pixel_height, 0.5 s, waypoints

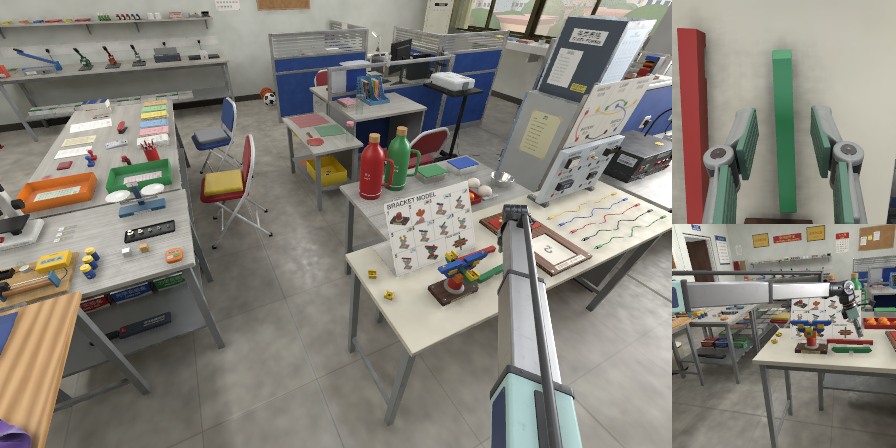R 665 817 832, 30 94 16, 48 0 -88, 38. Base. Camera 926, 0 63 78, 100 0 0

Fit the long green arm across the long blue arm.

R498266030501500500500 B500500500
